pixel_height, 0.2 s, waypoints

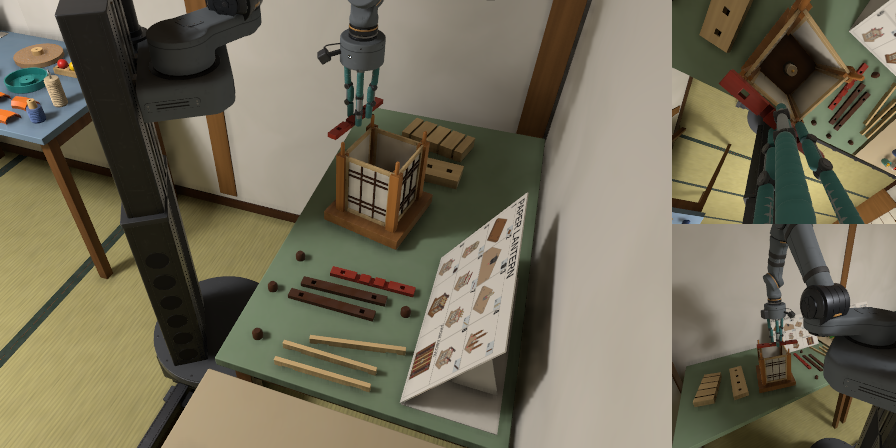R 60 699 1127, -1 100 -1, 81 0 -58, 35. Base. Camera 999, 0 69 73, 100 0 0

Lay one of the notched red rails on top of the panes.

R361119277501493499465 B500500500
